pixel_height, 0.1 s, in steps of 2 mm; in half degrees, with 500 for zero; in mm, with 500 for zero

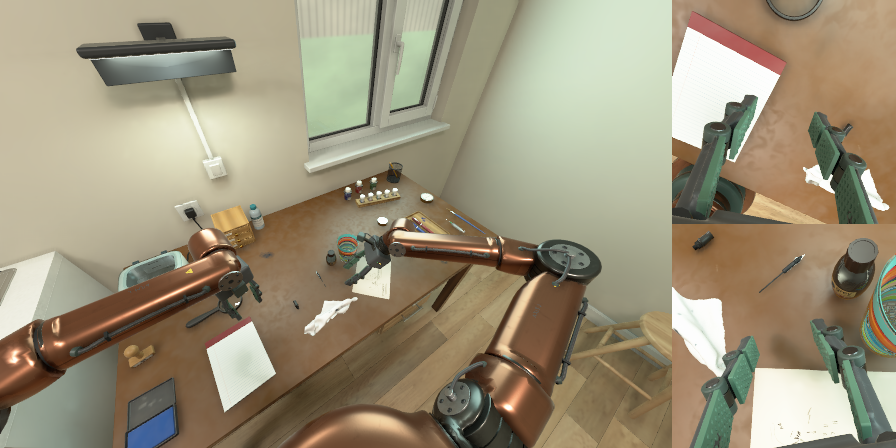R 52 723 475, -57 82 -2, -4 -1 100, 60. L -267 644 310, 1 100 1, 66 -1 75, 60. Camera 1531, 0 70 71, 100 0 0

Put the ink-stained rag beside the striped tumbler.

R349272404500500500500 L232310449499495501500
